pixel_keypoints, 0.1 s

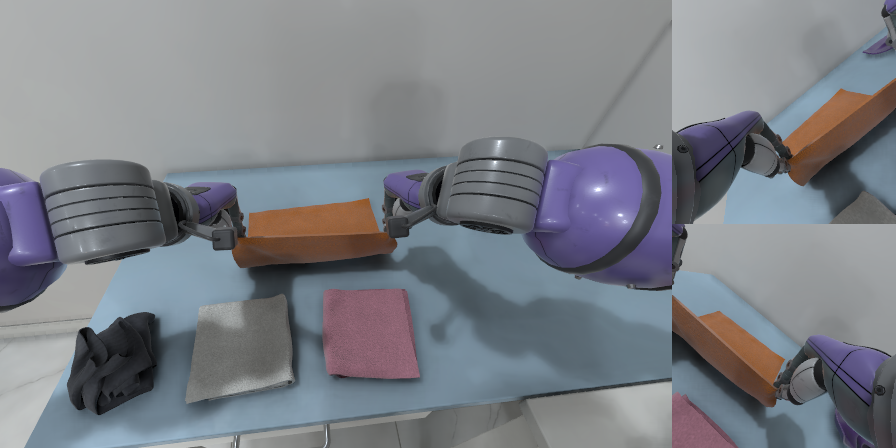R 92 5 458, -2 59 80, -23 -79 57, 0, tips 14 41 125, 22 49 125, 5 49 126, -12 47 122. L -158 22 441, 1 59 81, -4 81 -59, 0, tips 12 -45 124, 23 -54 127, 3 -46 123, -13 -47 122. Base. Head -6 46. Camera 1271, 0 -70 -72

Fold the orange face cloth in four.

R572418507558510501552493507t505535482i496480491m500488493r500501500 L369436504t506469484i495524489m501506497r500500500 B500500500 E500500
